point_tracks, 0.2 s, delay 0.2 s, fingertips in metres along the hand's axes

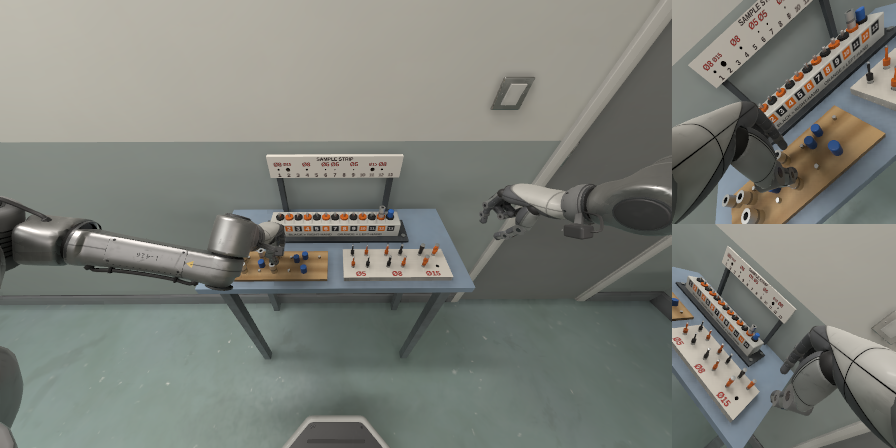R 358 5 520, -7 57 82, -34 -78 52, 17, tips 15 28 134, 17 73 135, 7 47 80, -11 44 72. L -168 88 667, 1 70 72, -16 71 -69, 18, tips 15 -27 134, 16 -75 136, 7 -47 80, -11 -44 71. Base. Head 0 43. Camera 594, 0 -72 -69
0: (531.9, 188.9, 0.422)
1: (496.6, 231.8, 0.510)
2: (485.5, 219.2, 0.530)
3 thumb: (0.015, 0.028, 0.134)
4 index: (0.017, 0.073, 0.135)
5 middle: (0.007, 0.047, 0.080)
6 ring: (-0.011, 0.044, 0.072)
10: (269.1, 224.8, 0.581)
11: (275.8, 258.2, 0.654)
12: (280.1, 247.9, 0.680)
13 thumb: (0.015, -0.027, 0.134)
14 index: (0.016, -0.075, 0.136)
15 middle: (0.007, -0.047, 0.080)
16 ring: (-0.011, -0.044, 0.071)
base: (0.000, 0.000, 0.000)
head: (0.000, 0.758)

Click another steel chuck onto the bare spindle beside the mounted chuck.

0: (531.8, 188.9, 0.422)
1: (496.7, 231.8, 0.510)
2: (485.5, 219.1, 0.530)
4 index: (0.016, 0.074, 0.135)
5 middle: (0.006, 0.047, 0.080)
10: (258.6, 229.3, 0.576)
11: (266.4, 262.8, 0.648)
12: (271.1, 252.3, 0.674)
13 thumb: (0.014, -0.027, 0.134)
14 index: (0.016, -0.074, 0.136)
head: (-0.001, 0.756)
